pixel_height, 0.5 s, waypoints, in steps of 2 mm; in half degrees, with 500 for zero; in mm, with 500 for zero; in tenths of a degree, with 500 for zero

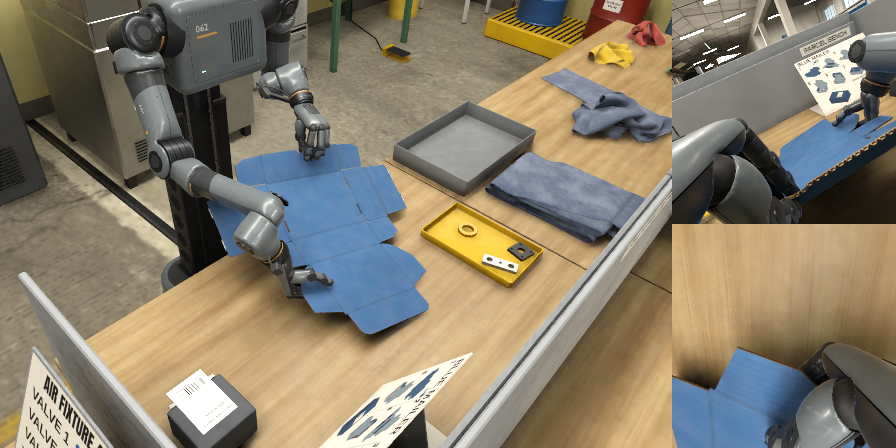R 24 919 848, 94 31 16, -30 95 -5, 7, tips 17 32 124, 24 56 125, 6 55 125, -13 56 121. L -29 791 1189, -1 91 -41, -63 32 71, 0, tips 17 -33 122, 23 -47 124, 6 -49 123, -13 -49 121. Base. Camera 1804, 4 65 76, 100 -5 0

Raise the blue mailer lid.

R326286443497499495493t500509500i500501500m500500500r501496500 L307159501502500502500t503476491i499516492m500505497r500504499 B500500500
